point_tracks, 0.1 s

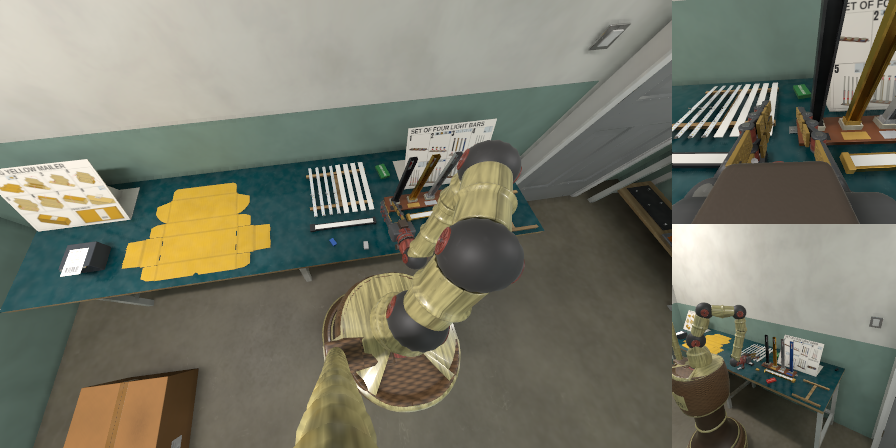R 235 -78 993, -17 -72 67, 98 -15 10, 40. Base. Head -9 64. Camera 1724, 0 -43 -90
0: (397.9, 225.1, 0.912)
1: (381.5, 206.4, 0.990)
2: (394.6, 204.5, 0.996)
base: (0.000, 0.000, 0.000)
head: (-0.151, 1.121)

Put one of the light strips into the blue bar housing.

0: (390.8, 221.1, 0.914)
1: (373.7, 205.1, 0.995)
2: (383.2, 203.2, 1.004)
